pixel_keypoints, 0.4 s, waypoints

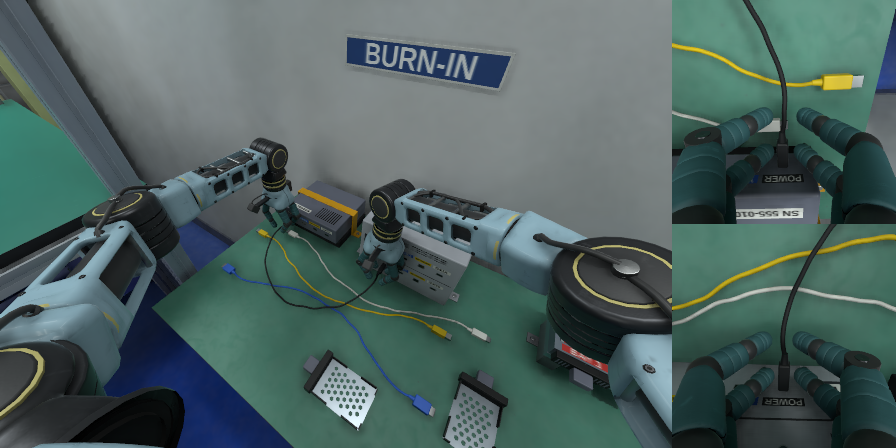R 104 118 630, -1 73 68, -85 -37 38, 16, tips 19 -17 131, 19 15 131, -19 17 131, -19 -17 131. L -154 -4 754, 1 71 70, -80 -42 43, 19, tips 19 18 131, 19 -17 131, -19 -17 131, -19 17 131. Base. Camera 576, 0 -72 -70

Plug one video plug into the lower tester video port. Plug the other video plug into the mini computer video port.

R554524416555588416537567438t500494500i500509500m500507500r500493500 L431441451432489456447497457t500505500i500493500m500493500r500507500 B499500501
